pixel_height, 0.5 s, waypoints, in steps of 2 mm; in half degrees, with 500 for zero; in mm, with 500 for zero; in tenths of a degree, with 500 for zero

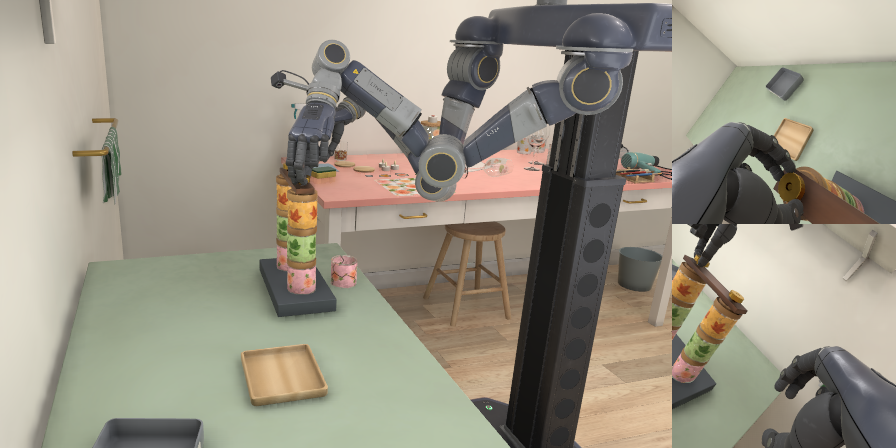R -37 299 1436, -33 90 -28, -69 -43 -58, 40, tips 15 19 124, 24 74 125, 6 74 125, -10 40 66, -22 39 59. L -56 271 1090, 0 100 1, 28 0 96, 27, tips 14 -25 124, 24 -66 125, 6 -66 125, -9 -40 66, -21 -39 60. Base. Camera 1344, 1 32 95, 100 -3 0

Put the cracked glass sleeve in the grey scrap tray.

R317152523500500500501t500500500i500500500m500500500r500500500l500500500 L302174536499489500481t502487497i499507498m500506497r500500497l501500497 B500500500
